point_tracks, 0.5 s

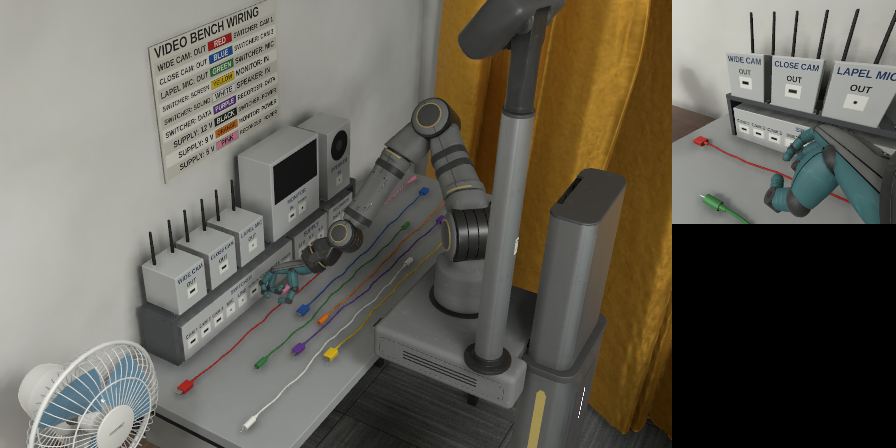R -138 172 1790, -34 94 -6, -85 -28 46, 11, tips 14 23 91, 15 56 91, 5 37 62. Base. Camera 1174, 0 -85 -52
0: (291.0, 249.7, 1.797)
1: (278.1, 303.2, 1.783)
2: (266.7, 298.7, 1.797)
3: (0.014, 0.023, 0.091)
4: (0.015, 0.056, 0.091)
5: (0.005, 0.037, 0.062)
base: (0.000, 0.000, 0.000)

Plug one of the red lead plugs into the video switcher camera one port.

0: (289.7, 282.8, 1.772)
1: (277.1, 337.4, 1.760)
2: (265.5, 332.5, 1.774)
4: (0.014, 0.057, 0.092)
